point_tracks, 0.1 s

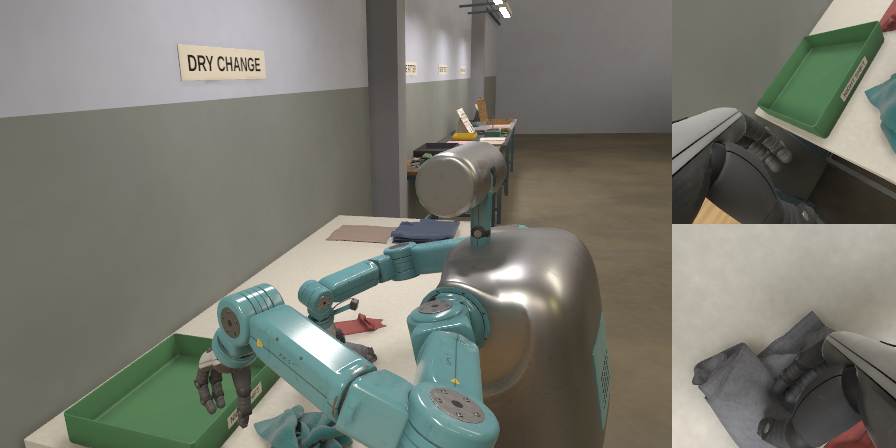R 13 338 1412, 34 31 89, -17 95 -26, 29, tips 15 26 124, 21 68 126, 4 71 125. L -164 286 803, 6 96 26, 73 14 -67, 50, tips 15 -15 125, 21 -79 125, 4 -79 125. Base. Camera 1539, -5 -96 -26
0: (323.9, 343.2, 1.305)
1: (341.4, 338.6, 1.418)
2: (338.4, 356.8, 1.405)
3: (0.015, 0.026, 0.124)
4: (0.021, 0.068, 0.126)
5: (0.004, 0.071, 0.125)
10: (219.8, 338.2, 0.772)
11: (242.6, 417.5, 0.780)
12: (215.5, 400.5, 0.827)
13: (0.015, -0.015, 0.125)
14: (0.021, -0.079, 0.125)
15: (0.004, -0.079, 0.125)
base: (0.000, 0.000, 0.000)

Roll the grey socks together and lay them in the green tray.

0: (324.1, 342.7, 1.305)
1: (341.7, 338.3, 1.418)
2: (338.7, 356.2, 1.406)
5: (0.004, 0.070, 0.126)
10: (219.7, 338.0, 0.772)
11: (242.6, 417.3, 0.780)
12: (215.4, 400.4, 0.826)
15: (0.004, -0.079, 0.126)
